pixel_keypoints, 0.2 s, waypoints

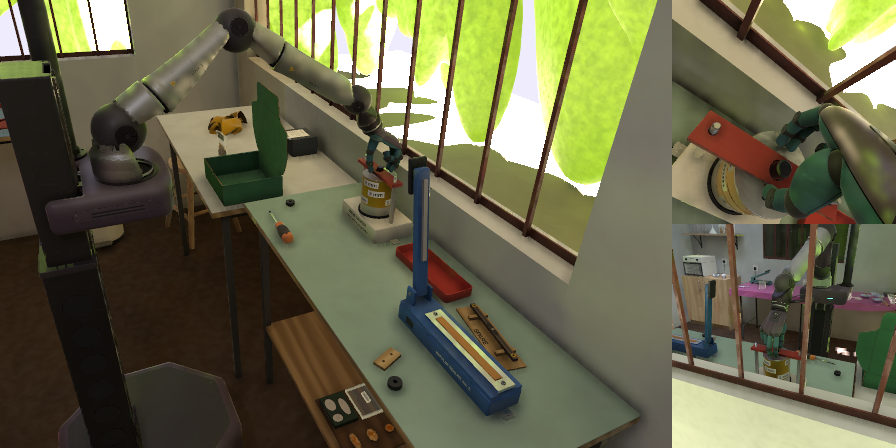R 131 -165 1533, -10 88 47, 90 -13 42, 47, tips 15 15 124, 23 77 125, 6 78 125, -10 40 66, -21 39 59. Base. Camera 803, 3 -87 -50

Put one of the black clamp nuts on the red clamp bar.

R547337489534399490550397488t500504500i500499500m500497500r500500500l500500500 B500500500
